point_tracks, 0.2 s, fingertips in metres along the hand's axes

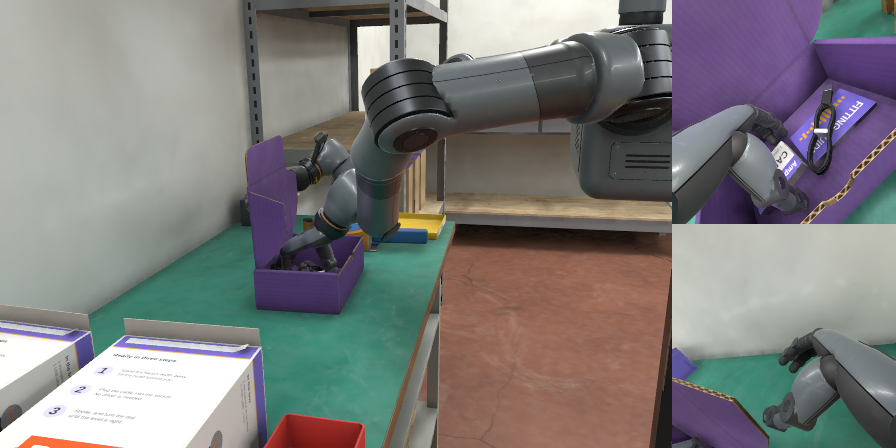R -151 -42 1347, -18 71 -68, -97 -4 22, 60, tips 17 8 123, 27 85 125, 6 85 124, -13 40 67. L -55 118 1161, 2 96 28, 91 10 -40, 79, tips 17 1 123, 28 -95 124, 6 -93 124, -13 -41 66. Base. Camera 1199, -3 -96 -27
0: (280.4, 169.0, 1.428)
1: (284.4, 204.8, 1.338)
2: (250.1, 203.6, 1.356)
3 thumb: (0.017, 0.008, 0.123)
4 index: (0.027, 0.085, 0.125)
5 middle: (0.006, 0.085, 0.124)
6 ring: (-0.013, 0.040, 0.067)
10: (304.6, 224.7, 1.128)
11: (329.8, 288.4, 1.142)
12: (283.9, 281.2, 1.181)
13 thumb: (0.017, 0.001, 0.123)
14 index: (0.028, -0.095, 0.124)
15 middle: (0.006, -0.093, 0.124)
16 ring: (-0.013, -0.041, 0.066)
base: (0.000, 0.000, 0.000)

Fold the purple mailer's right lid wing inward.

0: (279.6, 169.8, 1.429)
1: (283.6, 205.5, 1.339)
2: (249.3, 204.4, 1.357)
3 thumb: (0.017, 0.009, 0.123)
4 index: (0.027, 0.085, 0.124)
5 middle: (0.006, 0.086, 0.125)
10: (304.2, 229.7, 1.130)
11: (331.6, 293.1, 1.142)
12: (283.6, 286.2, 1.184)
13 thumb: (0.017, 0.002, 0.124)
15 middle: (0.006, -0.102, 0.125)
16 ring: (-0.013, -0.041, 0.067)
